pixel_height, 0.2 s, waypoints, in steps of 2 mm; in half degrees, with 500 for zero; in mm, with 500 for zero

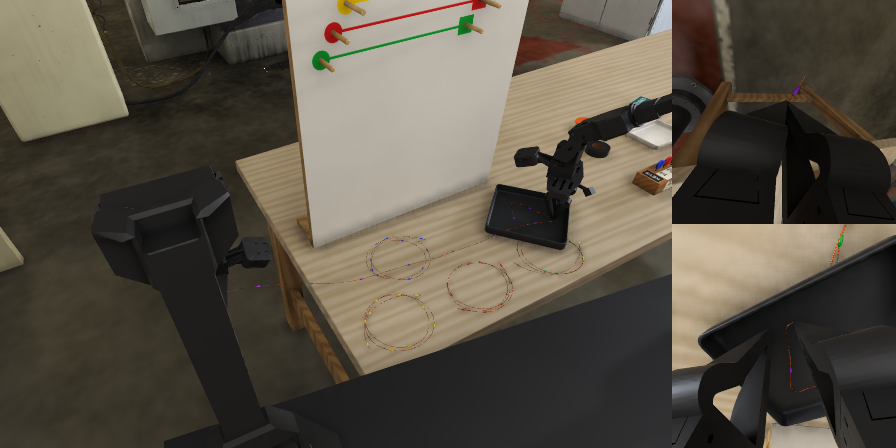R 470 695 780, -1 100 -3, -55 -3 -83, 22. L -255 644 519, -11 96 25, -32 -27 91, 0. Camera 1476, -3 67 74, 100 5 0

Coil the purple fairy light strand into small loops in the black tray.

R554201406498536497500 L213297416500500501500
